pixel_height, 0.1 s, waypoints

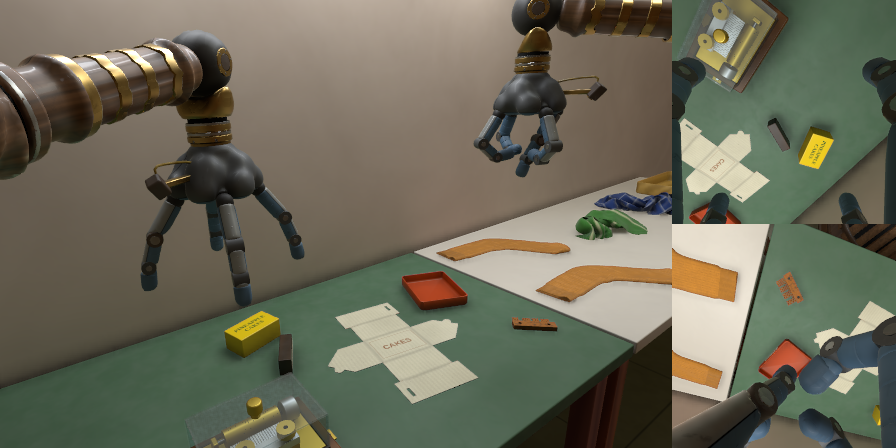R 361 171 816, 0 100 0, -99 0 -11, 9, tips 0 5 177, 31 0 137, 0 33 137, -31 0 135. L -177 242 580, 0 100 0, -91 0 -40, 195, tips 0 110 179, 110 0 179, 0 -110 179, -110 0 179. Base. Camera 496, -2 31 95, 100 5 0

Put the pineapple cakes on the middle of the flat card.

R523169325500500500501t500498500i503500498m500501498r498500499 L227263254500499500500 B500500500
